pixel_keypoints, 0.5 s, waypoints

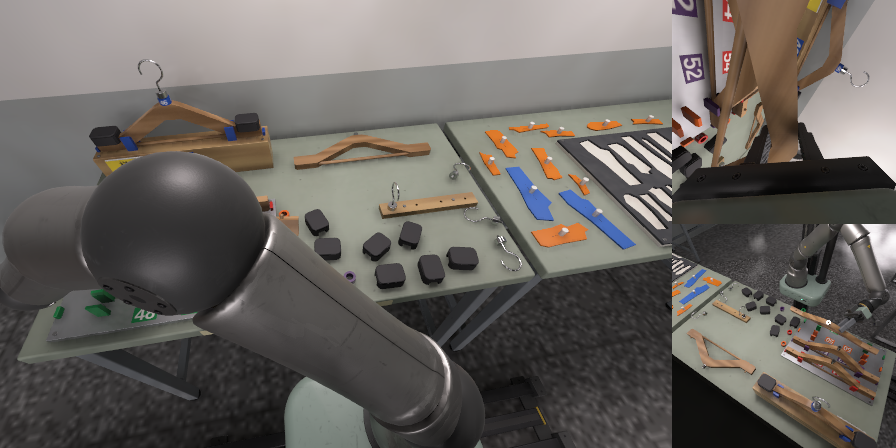R -340 -45 571, 23 -53 82, -49 -79 -37, 35. Base. Camera 626, 0 -62 -79

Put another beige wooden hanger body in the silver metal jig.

R257611612301528532276512511
